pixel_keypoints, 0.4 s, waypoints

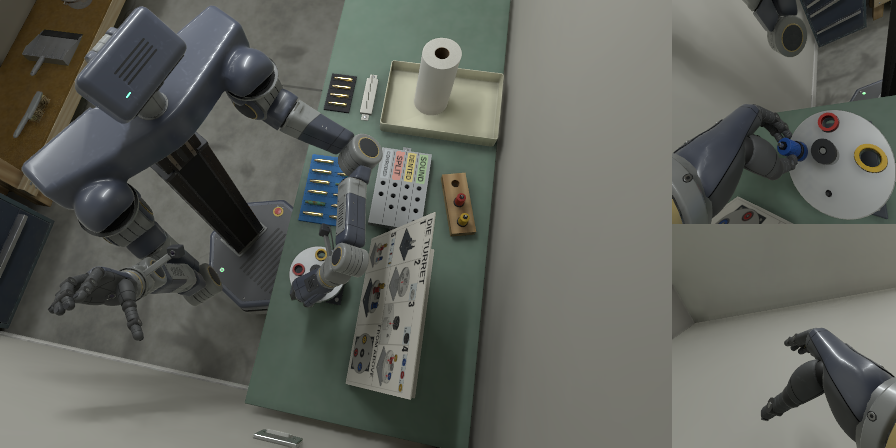R -345 141 668, 42 52 -75, -45 -60 -66, 96, tips 15 -12 123, 21 106 124, 4 106 125, -13 107 122, -28 104 102. L -66 175 1177, 7 33 94, 94 -34 5, 26, tips 16 -26 124, 24 -66 125, 6 -68 125, -10 -43 56, -22 -42 51. Base. Camera 1271, -6 -33 -94

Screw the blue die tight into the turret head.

R271566500t500500500r500500500 L468582500478581505470609494t499502500i500498500m500499500r500503505l500501504 B500500500
